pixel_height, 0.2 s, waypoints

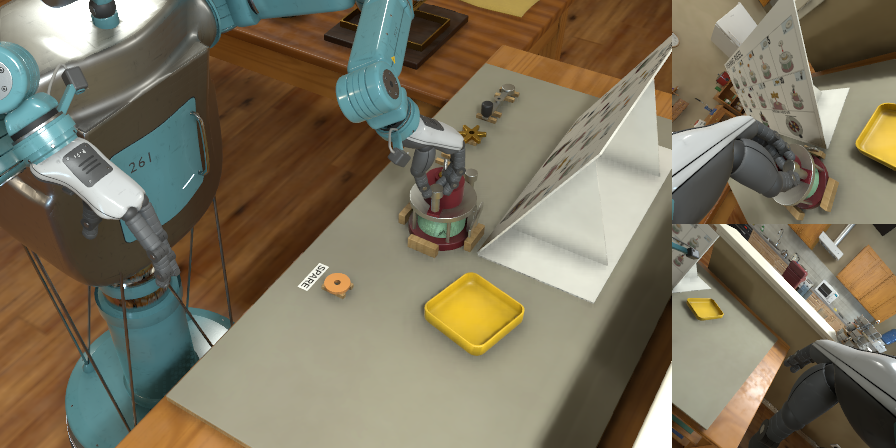R -247 629 640, 0 100 0, 83 0 -55, 96, tips 15 -12 123, 21 106 124, 4 106 125. L 125 811 945, 0 100 0, -90 0 -45, 13, tips 15 -33 124, 24 -61 125, 6 -60 126. Base. Camera 944, -2 68 73, 100 3 0

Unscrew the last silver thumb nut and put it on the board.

R127248316t500500500 L435185136500503500487t502491497i500504499m500506497 B500500500
